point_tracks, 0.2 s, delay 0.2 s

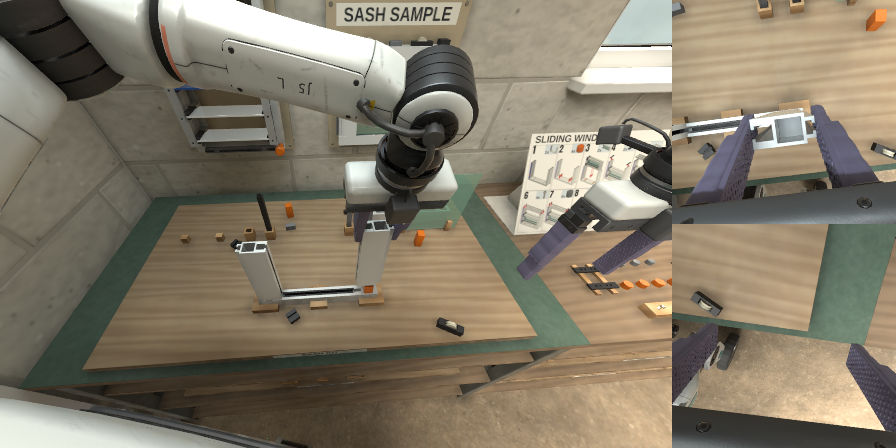R 389 73 401, 0 69 72, 100 -5 5, 128. L 72 15 426, -3 45 89, 100 -5 6, 54. Base. Head 10 46. Camera 569, 0 -70 -72
0: (628.9, 215.5, 0.314)
1: (523.4, 269.1, 0.397)
2: (606.9, 263.8, 0.404)
10: (391.2, 194.4, 0.319)
11: (395.2, 230.6, 0.428)
12: (354.7, 232.6, 0.424)
base: (0.000, 0.000, 0.000)
head: (0.176, 0.800)

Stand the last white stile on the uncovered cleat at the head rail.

0: (629.1, 215.5, 0.314)
1: (523.6, 269.1, 0.397)
2: (607.0, 263.9, 0.404)
10: (390.1, 197.6, 0.323)
11: (391.7, 232.8, 0.432)
12: (357.0, 234.5, 0.428)
head: (0.174, 0.798)
